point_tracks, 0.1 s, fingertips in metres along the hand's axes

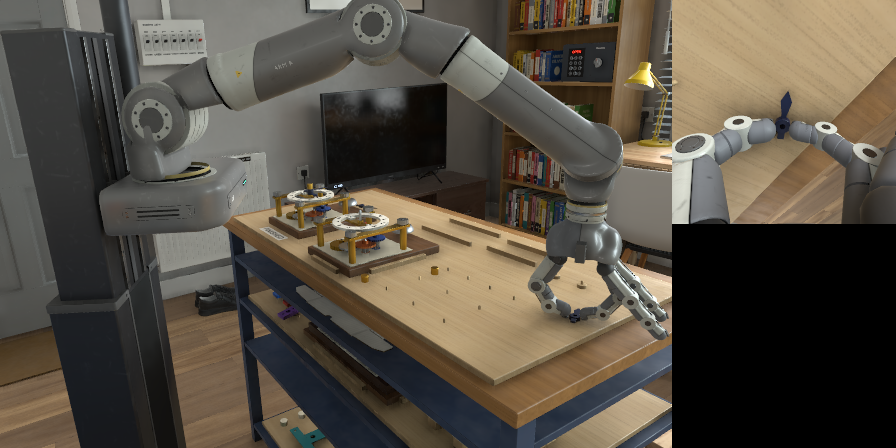R 414 158 909, 5 95 29, 88 10 -46, 13, tips 0 -21 158, 30 125 157, 0 15 160, -30 121 160. Base. Camera 461, -5 -95 -30
0: (581.3, 249.2, 0.874)
1: (564.7, 312.9, 0.916)
2: (585.6, 316.3, 0.901)
3 thumb: (0.000, -0.021, 0.158)
4 index: (0.030, 0.125, 0.157)
5 middle: (0.000, 0.015, 0.160)
6 ring: (-0.030, 0.121, 0.160)
base: (0.000, 0.000, 0.000)

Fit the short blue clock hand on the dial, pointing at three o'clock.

0: (581.3, 249.2, 0.874)
1: (567.2, 313.3, 0.915)
2: (583.1, 315.9, 0.903)
3 thumb: (0.000, -0.017, 0.157)
5 middle: (0.000, 0.010, 0.160)
6 ring: (-0.030, 0.125, 0.156)
